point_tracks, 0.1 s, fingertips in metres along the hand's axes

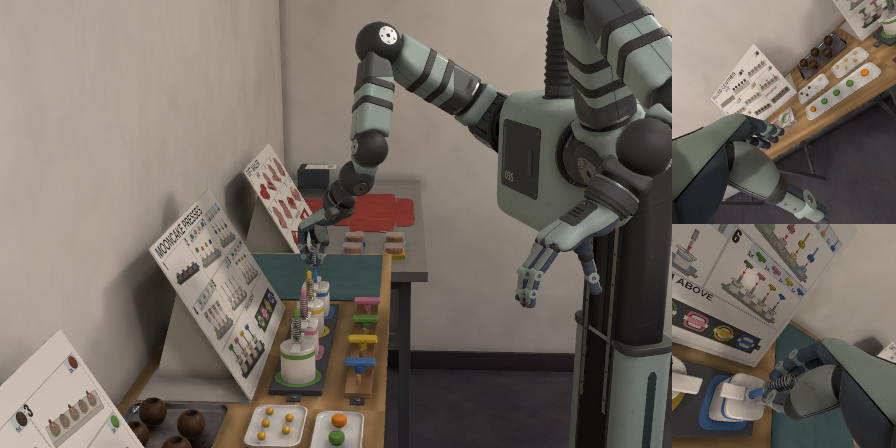R -45 71 1666, 1 97 25, -82 -13 55, 9, tips 13 27 104, 20 49 105, 6 48 105, -8 36 48. L 276 83 1012, 2 96 27, 97 -8 23, 81, tips 13 10 103, 18 -89 104, 3 -89 105, -11 -90 102. Base. Camera 625, -2 -96 -26
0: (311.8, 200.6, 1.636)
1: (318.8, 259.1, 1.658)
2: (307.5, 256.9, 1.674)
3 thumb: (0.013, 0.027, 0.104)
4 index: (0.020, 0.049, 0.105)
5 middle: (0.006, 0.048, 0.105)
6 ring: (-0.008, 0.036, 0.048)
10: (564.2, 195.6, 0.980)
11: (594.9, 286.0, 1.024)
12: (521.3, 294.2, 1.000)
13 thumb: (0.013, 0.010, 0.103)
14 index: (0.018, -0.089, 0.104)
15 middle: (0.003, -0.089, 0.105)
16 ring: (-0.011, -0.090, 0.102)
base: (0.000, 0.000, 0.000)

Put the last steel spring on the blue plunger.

0: (312.3, 209.3, 1.641)
1: (317.5, 267.1, 1.666)
2: (309.6, 265.6, 1.677)
3 thumb: (0.013, 0.034, 0.102)
4 index: (0.019, 0.045, 0.104)
5 middle: (0.005, 0.044, 0.104)
6 ring: (-0.008, 0.035, 0.049)
10: (563.8, 195.5, 0.980)
11: (594.6, 285.9, 1.024)
12: (521.0, 294.1, 1.000)
